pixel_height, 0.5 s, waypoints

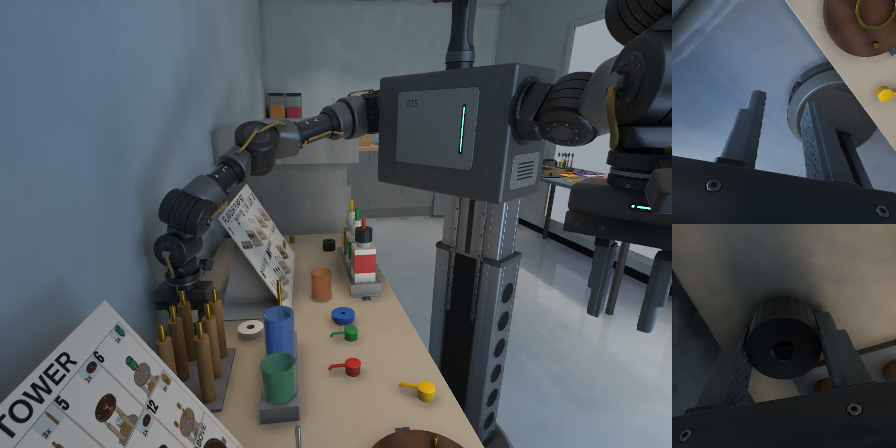R -325 464 696, 0 100 0, 100 0 0, 47. L 276 184 312, 0 100 0, -69 0 72, 28. Base. Camera 486, 0 29 96, 100 1 0

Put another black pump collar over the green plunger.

R193284143500485500492 L620309302 B500500500
